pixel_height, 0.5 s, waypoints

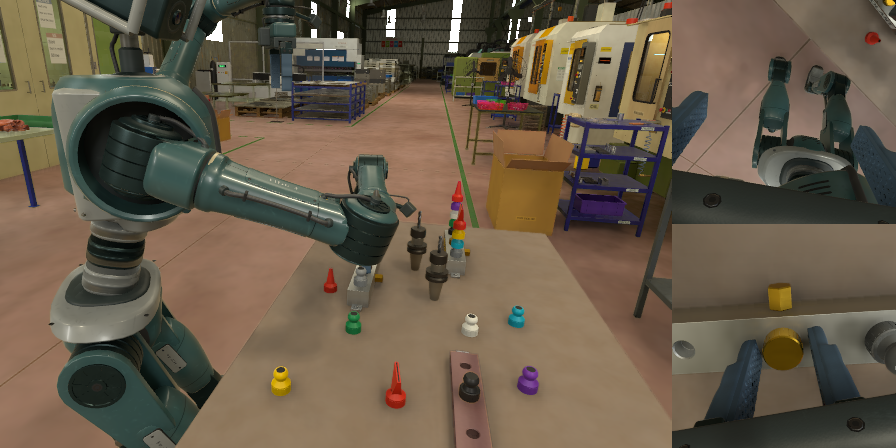R 74 407 889, 0 100 -1, -4 -1 -100, 37. L -122 41 1033, 0 100 0, 31 0 -95, 110. Base. Camera 457, 1 34 94, 100 -2 0

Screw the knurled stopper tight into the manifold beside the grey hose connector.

R365262050500380501494 L280083416
